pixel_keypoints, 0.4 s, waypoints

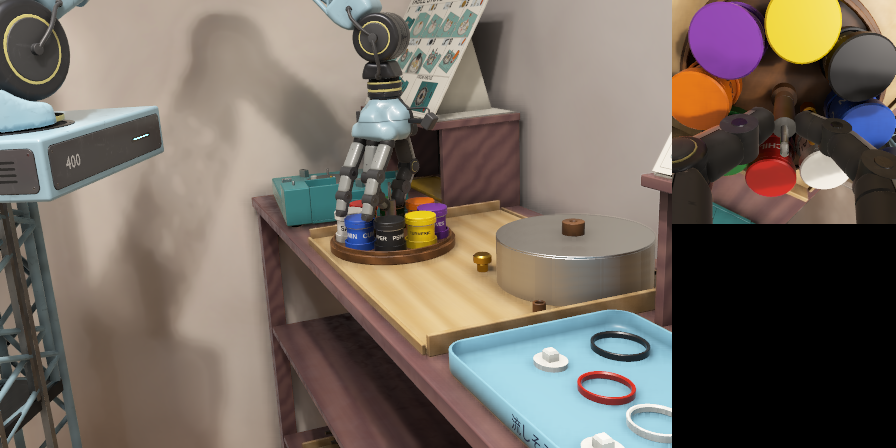R 98 -49 1311, 7 96 26, -69 24 -69, 13, tips 0 -19 176, 30 97 176, 0 17 178, -30 96 176. Camera 402, -7 -96 -26

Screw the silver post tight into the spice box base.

R548358500559453502545460499t500497499i500500500m500503500r500502499
